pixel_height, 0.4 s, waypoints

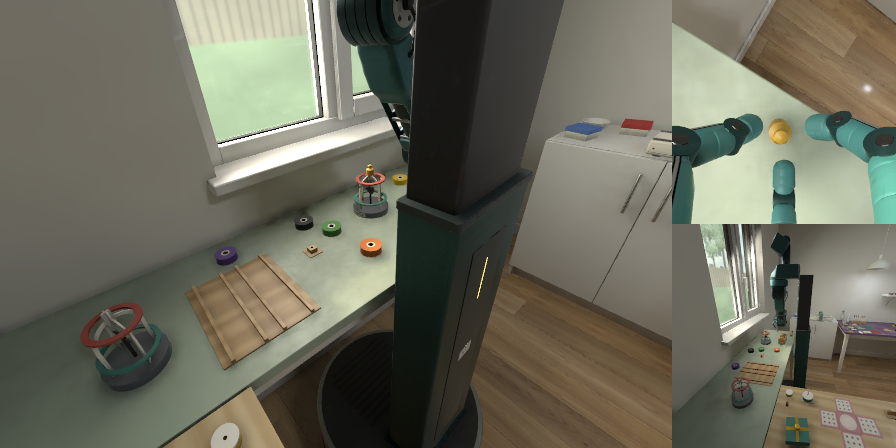R 376 427 1019, 16 96 22, 65 6 -75, 38, tips 0 -27 153, 23 14 152, -23 14 152. Base. Camera 481, -4 53 84, 100 8 0

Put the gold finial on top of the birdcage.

R448172021500500500501t500500500i500500500m500500500 B500500500
